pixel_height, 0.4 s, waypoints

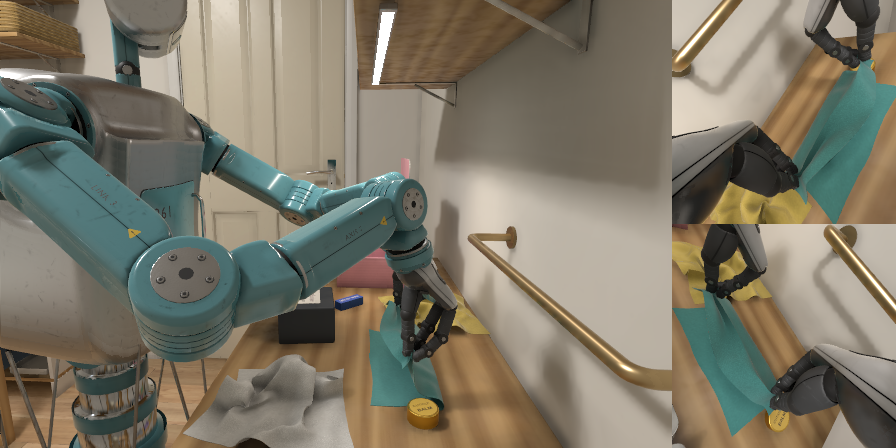R 115 292 552, -28 96 -7, 93 29 24, 0, tips 15 40 125, 22 53 126, 4 49 126. L 135 302 751, -26 96 11, -89 -28 35, 0, tips 14 -36 125, 22 -48 125, 4 -47 125. Base. Camera 378, 0 19 98, 100 0 0

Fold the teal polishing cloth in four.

R434336104502500493500t501513496i499492497m500495497 L416295090497500494500t501486496i499508497m501503498 B500500500
